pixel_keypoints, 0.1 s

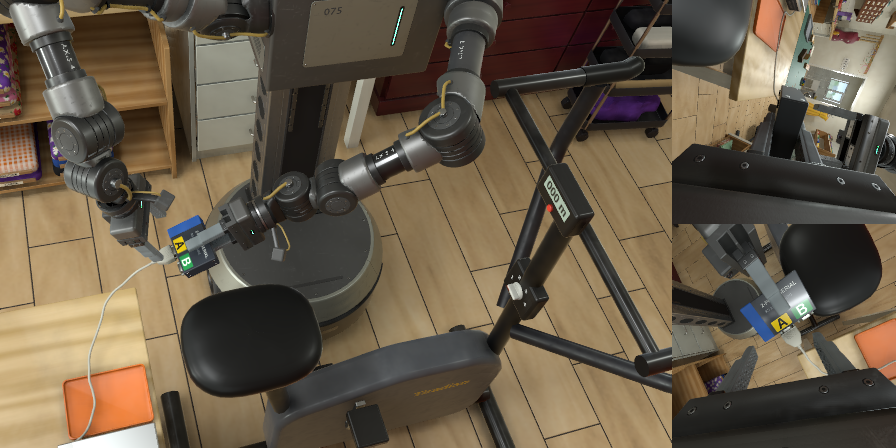R -321 18 1374, 26 45 85, 5 88 -48, 78. L -259 45 1419, -89 46 -3, -18 -41 -89, 26. Camera 1402, 14 -54 -83

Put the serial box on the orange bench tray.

R291451508335464505315544504 L418490500359531508363537492
